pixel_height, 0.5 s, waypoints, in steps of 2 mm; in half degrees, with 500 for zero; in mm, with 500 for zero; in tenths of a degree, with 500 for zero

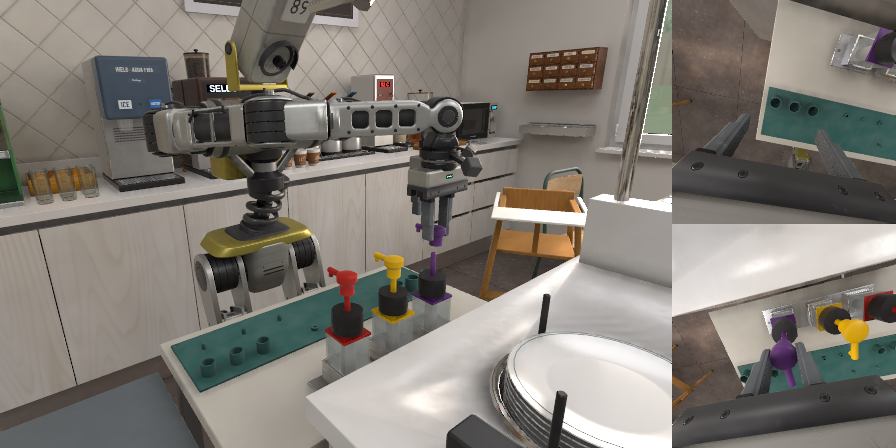R 180 247 729, 0 100 0, -80 0 -60, 32. L 220 257 950, 0 100 0, -80 0 -60, 90. Base. Camera 1279, -1 30 95, 100 2 0

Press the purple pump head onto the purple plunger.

R434233514500500500491 L430205511
